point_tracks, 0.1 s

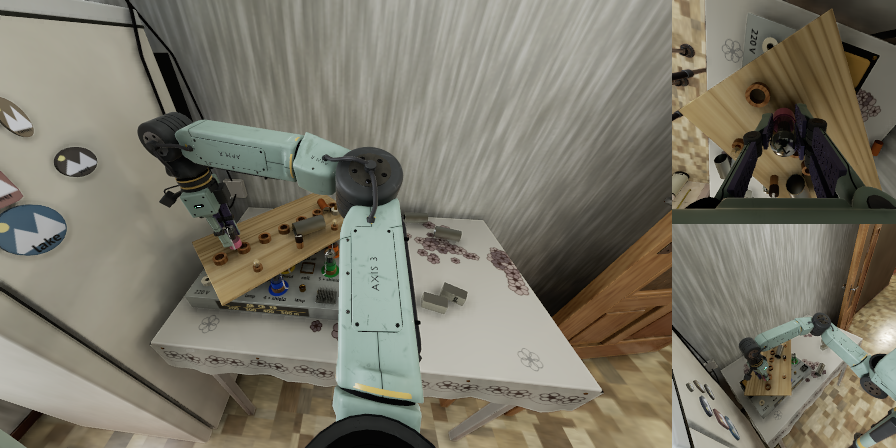R -272 28 562, 10 75 65, -18 -63 76, 27. Base. Head 20 38. Camera 563, 0 -79 -62
0: (203.6, 194.3, 0.483)
1: (224.6, 240.8, 0.544)
2: (228.2, 228.2, 0.580)
base: (0.000, 0.000, 0.000)
head: (0.350, 0.663)

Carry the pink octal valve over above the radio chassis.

0: (202.4, 195.9, 0.478)
1: (224.4, 241.1, 0.543)
2: (227.4, 231.0, 0.571)
